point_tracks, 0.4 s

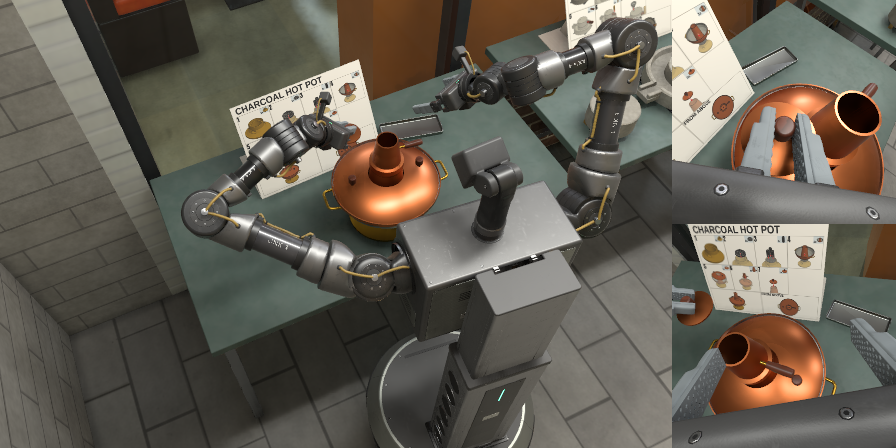R 240 -316 1600, -52 -4 85, 67 -63 39, 110. L 30 -247 1671, 52 -21 83, 79 49 -37, 16. Base. Camera 1623, -4 -55 -83
0: (466.2, 87.8, 1.498)
1: (415.8, 109.4, 1.575)
2: (448.3, 80.1, 1.625)
10: (322.0, 131.1, 1.571)
11: (352.4, 130.0, 1.664)
12: (341.2, 123.8, 1.678)
base: (0.000, 0.000, 0.000)

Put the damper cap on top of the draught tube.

0: (466.2, 87.8, 1.498)
1: (415.8, 109.4, 1.575)
2: (448.2, 80.1, 1.625)
10: (353.4, 125.0, 1.560)
11: (385.2, 127.0, 1.647)
12: (379.8, 122.7, 1.656)
